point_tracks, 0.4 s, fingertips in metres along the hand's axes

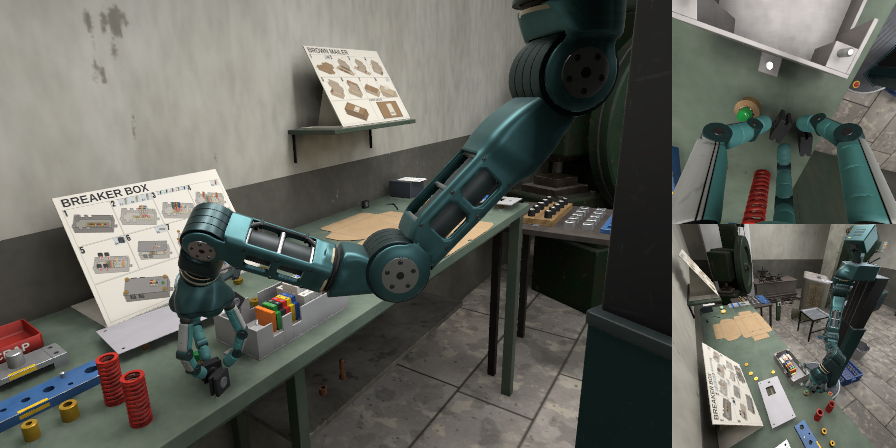R -203 222 727, 6 96 26, 62 17 -77, 36, tips 0 -26 153, 22 13 152, -23 13 153. Base. Camera 433, -6 -96 -27
0: (200.1, 290.9, 0.695)
1: (203.7, 352.0, 0.748)
2: (217.4, 365.9, 0.705)
3 thumb: (0.000, -0.026, 0.153)
4 index: (0.022, 0.013, 0.152)
5 middle: (-0.023, 0.013, 0.153)
base: (0.000, 0.000, 0.000)

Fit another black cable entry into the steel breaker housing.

0: (200.6, 293.9, 0.696)
1: (204.9, 355.6, 0.746)
2: (216.8, 367.8, 0.709)
3 thumb: (0.000, -0.020, 0.153)
4 index: (0.018, 0.010, 0.152)
5 middle: (-0.017, 0.010, 0.153)
